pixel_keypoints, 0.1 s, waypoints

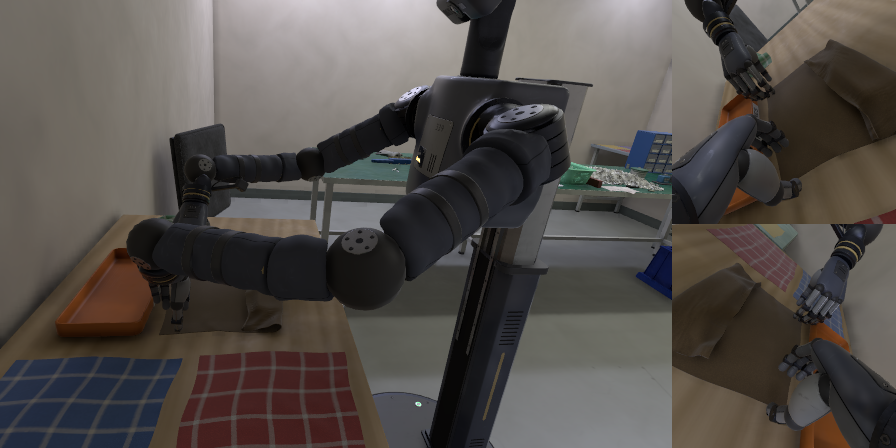R -321 89 936, -9 94 33, 7 34 -94, 47, tips 15 16 124, 21 78 125, 4 78 125, -12 79 122, -28 80 109. L -289 166 744, -10 92 38, 24 39 -89, 47, tips 15 -16 124, 21 -78 125, 4 -78 126, -12 -78 122, -28 -80 109. Base. Camera 1279, 9 -93 -36

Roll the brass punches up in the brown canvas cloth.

R361483501365546501358565501t500500500i500500500m500500500r500500500l500499500 L341546502342648505346618498t500500500i500500500m500500500r500500500l501500500 B499500500
